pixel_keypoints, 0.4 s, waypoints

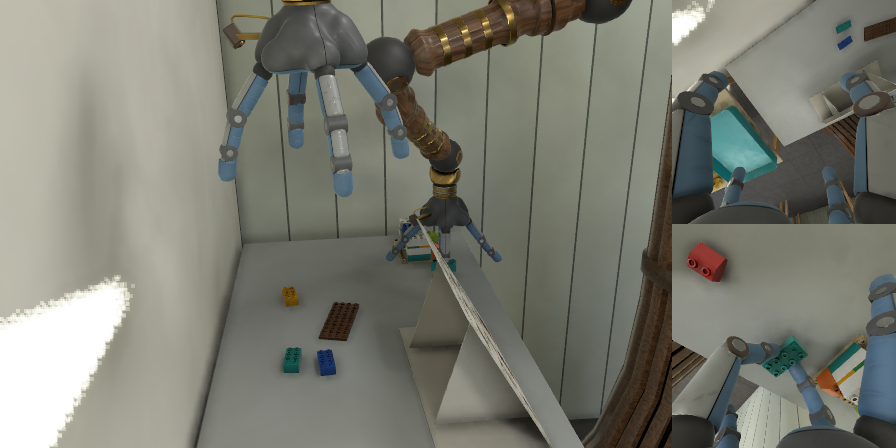R 280 95 1703, 5 93 37, 10 -37 92, 25, tips 0 -22 178, 139 0 164, 1 23 178, -135 0 167. L -24 -83 809, 5 93 37, -29 -34 90, 195, tips 0 110 179, 110 0 179, 0 -110 179, -110 0 179. Camera 769, -5 -93 -37

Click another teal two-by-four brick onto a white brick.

R602455505602522509601515502t500519489i488500508m500472483r509500506 L474250499
